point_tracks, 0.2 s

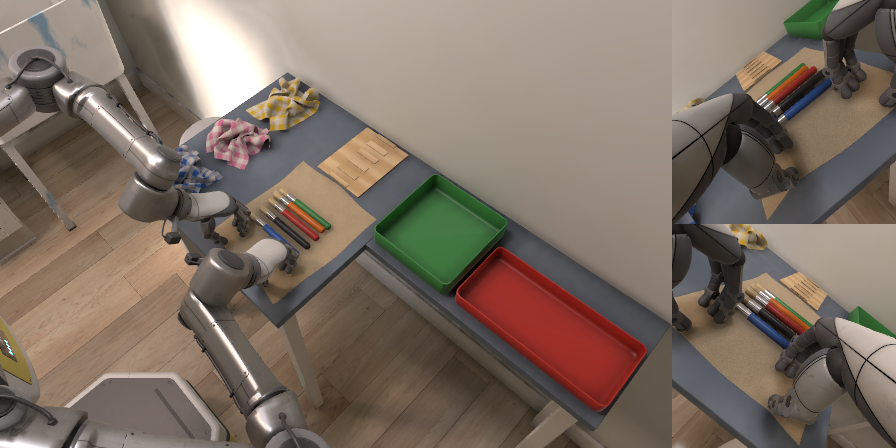R -138 102 1095, 3 49 87, 58 -72 39, 32, tips 15 27 134, 25 75 135, 6 75 135, -11 76 131. L -232 26 1156, 15 59 79, -82 52 -23, 27, tips 15 -31 133, 24 -73 134, 6 -75 135, -11 -72 131. Base. Camera 968, -7 -56 -83
0: (261.0, 245.4, 0.991)
1: (262.1, 280.6, 1.085)
2: (277.5, 262.1, 1.105)
3: (0.015, 0.027, 0.134)
4: (0.025, 0.075, 0.135)
5: (0.006, 0.075, 0.135)
6: (-0.011, 0.076, 0.131)
10: (212.5, 200.8, 1.061)
11: (221.5, 240.0, 1.151)
12: (239.8, 229.0, 1.161)
13: (0.015, -0.031, 0.133)
14: (0.024, -0.073, 0.134)
15: (0.006, -0.075, 0.135)
16: (-0.011, -0.072, 0.131)
base: (0.000, 0.000, 0.000)

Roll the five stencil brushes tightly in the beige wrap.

0: (261.6, 247.3, 0.995)
1: (262.8, 282.0, 1.089)
2: (278.0, 263.7, 1.109)
3: (0.015, 0.029, 0.133)
4: (0.025, 0.073, 0.135)
6: (-0.011, 0.071, 0.131)
10: (212.9, 201.6, 1.063)
11: (220.9, 241.1, 1.152)
12: (241.3, 228.9, 1.164)
13: (0.014, -0.028, 0.133)
14: (0.024, -0.074, 0.136)
15: (0.006, -0.076, 0.135)
